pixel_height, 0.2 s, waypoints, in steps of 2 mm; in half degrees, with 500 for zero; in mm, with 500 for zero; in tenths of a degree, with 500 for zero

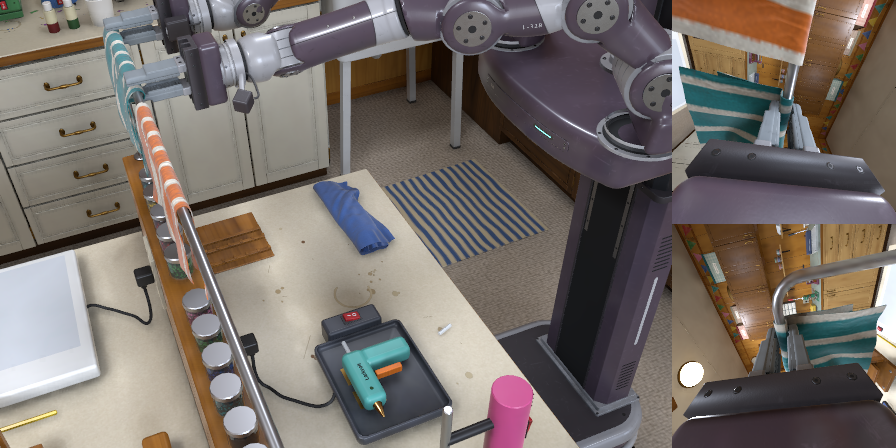R -378 511 1103, -93 1 -37, 1 100 1, 16. L -305 510 922, -93 1 -37, -2 -100 1, 16. Base. Camera 1780, -3 64 77, 100 4 0

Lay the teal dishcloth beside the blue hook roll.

R113029636500500501497 L134083637500500501499 B500500500
